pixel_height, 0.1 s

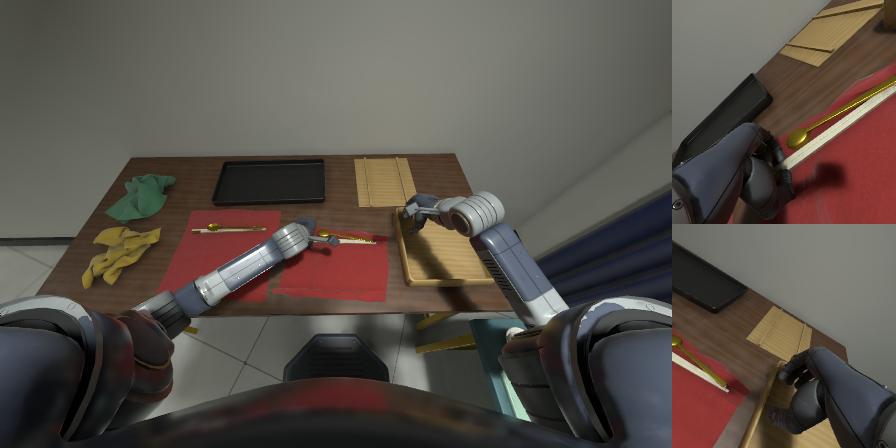R 212 541 352, -15 99 0, 1 0 100, 39, tips 15 20 125, 21 74 125, 4 74 125, -13 75 122, -27 76 110. L -85 674 365, 0 100 0, -8 0 -100, 3, tips 18 -33 107, 18 -58 109, 6 -43 65, -10 -41 58, -22 -41 52. Base. Head 0 57. Camera 673, 0 84 54, 100 0 0

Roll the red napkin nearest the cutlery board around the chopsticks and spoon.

R409221132500500500501t500500500i500499500m500499500r500500500l500500500 L310239003500500500497t500495498i501506497m500499498r500500499l500500500 B500500500
